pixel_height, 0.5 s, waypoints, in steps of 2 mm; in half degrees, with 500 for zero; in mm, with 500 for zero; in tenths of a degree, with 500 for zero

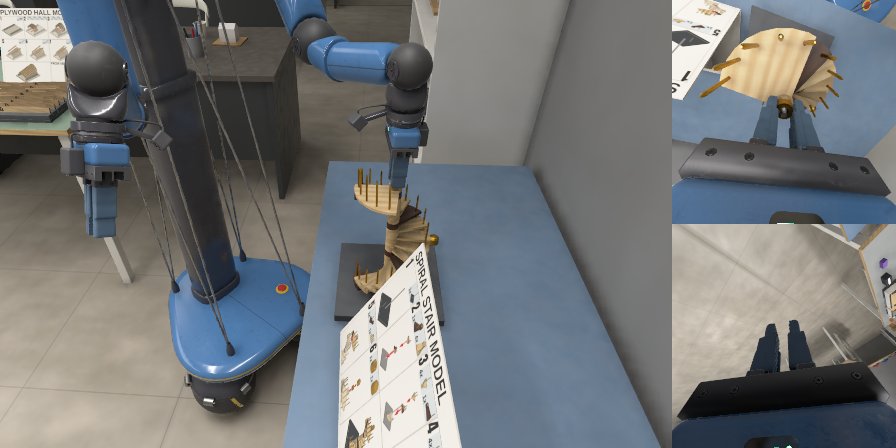R -352 425 514, -8 87 -49, 73 -28 -62, 16. L 113 506 756, -3 100 0, -3 0 100, 20. Base. Camera 1544, -1 64 77, 100 2 0

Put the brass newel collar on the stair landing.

R101227559500501500500 L396177519500500500524 B500500500
